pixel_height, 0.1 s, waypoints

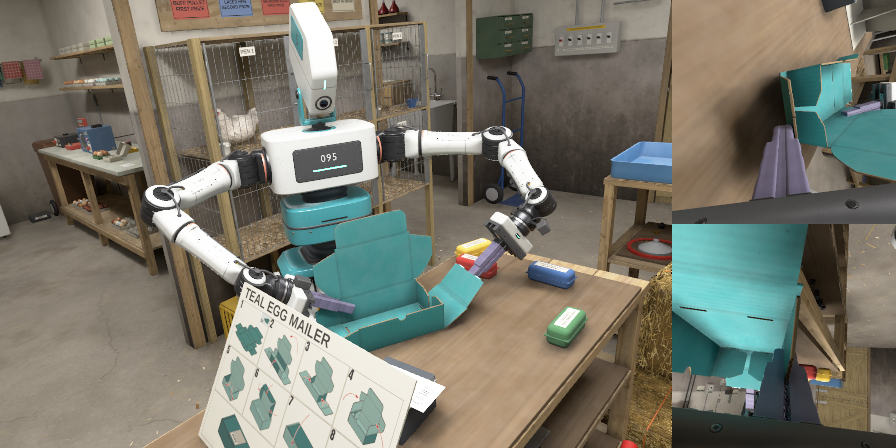R -32 614 1071, 84 48 27, -30 0 95, 2. L 281 578 1101, -74 62 -24, -59 -78 -19, 0. Base. Camera 671, -4 34 94, 99 10 0

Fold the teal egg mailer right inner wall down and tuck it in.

R348307053498500506498 L460274108497500507520 B500500500
